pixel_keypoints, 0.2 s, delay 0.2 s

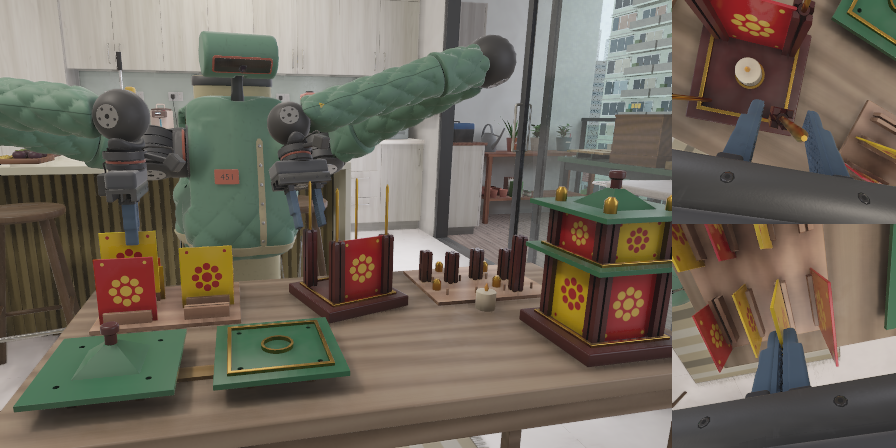R -357 24 840, -1 98 22, 21 22 -95, 2. L -51 -5 936, 22 96 -19, -87 10 -48, 39. Camera 1115, 1 -98 -22

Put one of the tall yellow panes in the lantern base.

R302342483310446480306449485 L462343480461430479487427480
